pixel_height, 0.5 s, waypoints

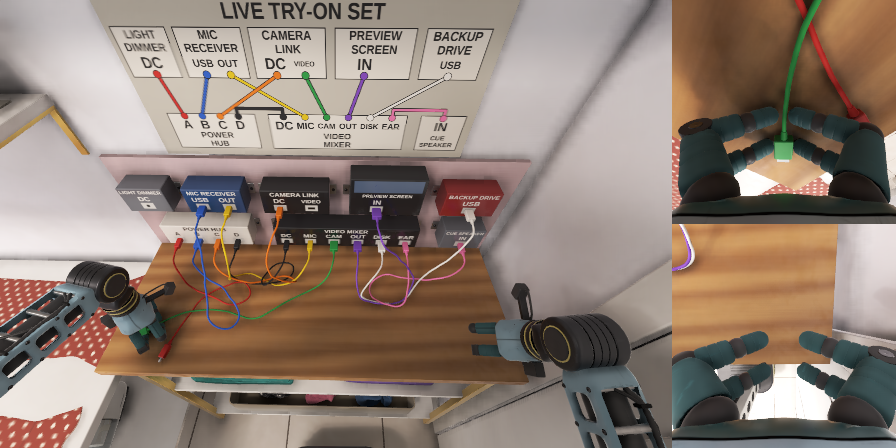R 317 585 209, 1 94 35, 100 0 -2, 26, tips 19 -21 110, 19 21 109, -19 21 109, -19 -21 109. L -427 678 264, -2 100 -1, 60 0 -80, 8, tips 19 11 109, 19 -13 109, -19 -18 109, -19 17 109. Base. Head 0 49. Camera 670, 0 75 66, 100 0 0

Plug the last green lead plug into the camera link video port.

R494338086500500500501t500500500i500500500m500500500r500500500 L151328004500501500492t500493500i500508500m500500499r500500500 B500500500
